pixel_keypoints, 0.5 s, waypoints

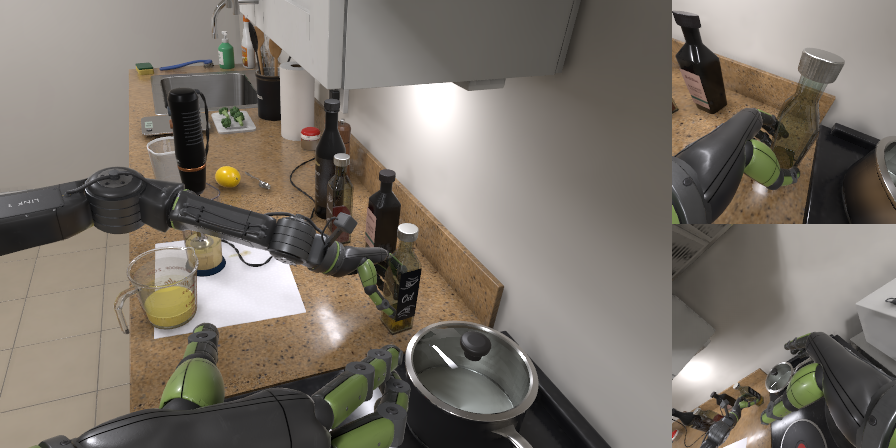R -26 80 307, 17 -20 97, 98 13 -14, 96, tips 15 -12 123, 21 106 124, 4 106 125, -13 107 122, -28 104 102. L 111 132 871, 60 80 3, -53 43 -73, 52, tips 15 -13 124, 21 -77 125, 4 -83 126, -13 -76 122, -27 -77 109. Camera 624, 3 -85 -52

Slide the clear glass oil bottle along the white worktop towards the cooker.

R380880500370669500550715500 L470546461507642472521612464t502495500i500503500m500500499r500500500l500500500
